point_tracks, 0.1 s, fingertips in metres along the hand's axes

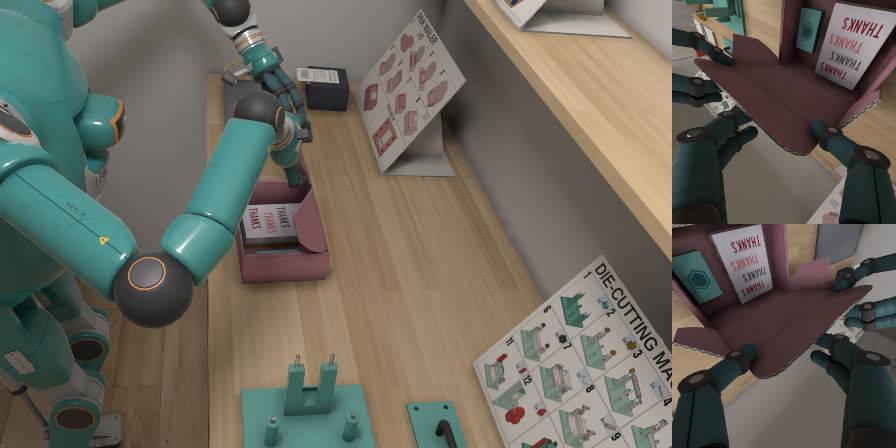R -61 -120 1184, 21 15 96, -2 -99 16, 60, tips 0 -39 145, 12 39 147, -12 38 146. L -89 -206 1289, 47 88 8, -28 6 96, 59, tips 0 39 145, 12 -38 146, -12 -37 146. Base. Camera 1723, 13 -78 -62
0: (281.0, 136.4, 1.068)
1: (301.1, 177.1, 1.177)
2: (300.4, 133.5, 1.190)
3 thumb: (0.000, -0.039, 0.145)
4 index: (0.012, 0.039, 0.147)
5 middle: (-0.012, 0.038, 0.146)
10: (259.1, 60.7, 1.278)
11: (284.8, 120.6, 1.327)
12: (293.6, 111.9, 1.250)
13 thumb: (0.000, 0.039, 0.145)
14 index: (0.012, -0.038, 0.146)
15 middle: (-0.012, -0.037, 0.146)
base: (0.000, 0.000, 0.000)

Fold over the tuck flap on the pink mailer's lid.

0: (267.7, 145.6, 1.070)
1: (294.3, 181.4, 1.180)
2: (287.9, 138.5, 1.191)
4 index: (0.012, 0.038, 0.147)
10: (247.6, 67.3, 1.284)
11: (278.3, 124.8, 1.330)
12: (281.4, 117.3, 1.252)
14 index: (0.012, -0.038, 0.147)
